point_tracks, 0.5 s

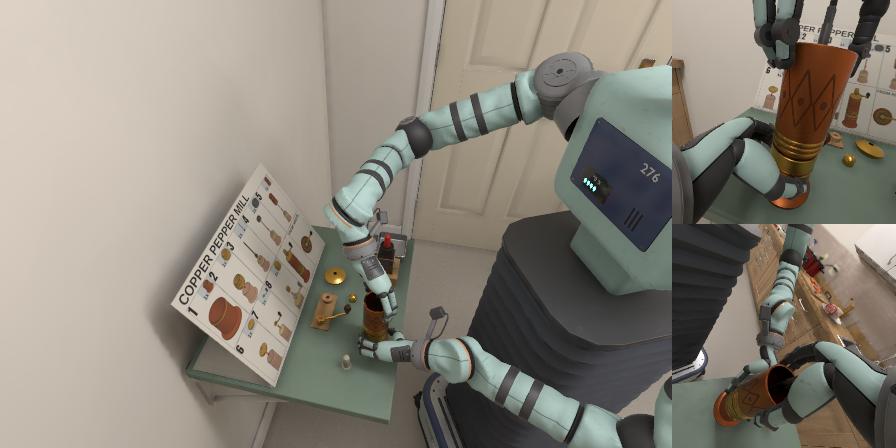R 84 157 803, 3 70 71, 46 62 -64, 62, tips 13 2 105, 20 77 105, 5 77 105. L 88 245 883, -28 -12 95, 93 -27 24, 47, tips 12 -10 104, 20 -70 105, 4 -70 105. Base. Camera 1686, -3 -71 -70
0: (379.5, 263.0, 0.718)
1: (366.3, 286.0, 0.830)
2: (387.8, 316.5, 0.777)
3: (0.013, 0.002, 0.105)
4: (0.020, 0.077, 0.105)
5: (0.005, 0.077, 0.105)
10: (398.0, 357.5, 0.768)
11: (388.4, 328.5, 0.891)
12: (361.1, 338.8, 0.875)
13: (0.012, -0.010, 0.104)
14: (0.020, -0.070, 0.105)
15: (0.004, -0.070, 0.105)
base: (0.000, 0.000, 0.000)

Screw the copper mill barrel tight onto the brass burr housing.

0: (380.0, 262.9, 0.718)
1: (356.6, 299.5, 0.807)
2: (397.8, 302.6, 0.799)
10: (398.0, 357.4, 0.768)
11: (385.5, 329.5, 0.889)
12: (364.2, 337.5, 0.877)
13: (0.015, -0.047, 0.093)
14: (0.018, -0.050, 0.102)
15: (0.004, -0.051, 0.101)
